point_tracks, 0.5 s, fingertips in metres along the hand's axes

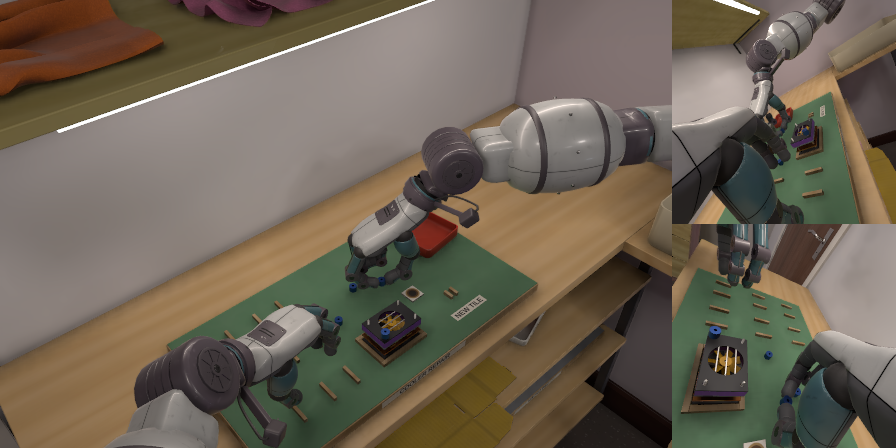R 76 103 1059, 4 78 63, -99 13 -11, 0, tips 24 42 133, 27 70 135, 9 54 80. L -39 204 865, 20 54 82, -47 79 -40, 62, tips 21 -17 153, 34 -98 154, 9 -99 154. Base. Camera 799, -3 -78 -63
0: (379.6, 228.7, 0.984)
1: (384.7, 281.6, 1.060)
2: (373.2, 283.3, 1.058)
3 thumb: (0.024, 0.042, 0.133)
4 index: (0.027, 0.070, 0.135)
5 middle: (0.009, 0.054, 0.080)
10: (284.6, 334.2, 0.767)
11: (293.1, 393.5, 0.848)
12: (321.2, 342.4, 0.881)
13 thumb: (0.021, -0.017, 0.153)
14 index: (0.034, -0.098, 0.154)
15 middle: (0.009, -0.099, 0.154)
base: (0.000, 0.000, 0.000)

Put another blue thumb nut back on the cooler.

0: (392.3, 222.8, 0.939)
1: (396.0, 278.5, 1.016)
2: (383.9, 280.1, 1.013)
3 thumb: (0.024, 0.045, 0.131)
4 index: (0.027, 0.067, 0.134)
5 middle: (0.009, 0.056, 0.079)
10: (284.7, 334.6, 0.767)
11: (293.3, 393.9, 0.848)
12: (321.3, 342.8, 0.881)
13 thumb: (0.021, -0.016, 0.153)
14 index: (0.034, -0.099, 0.154)
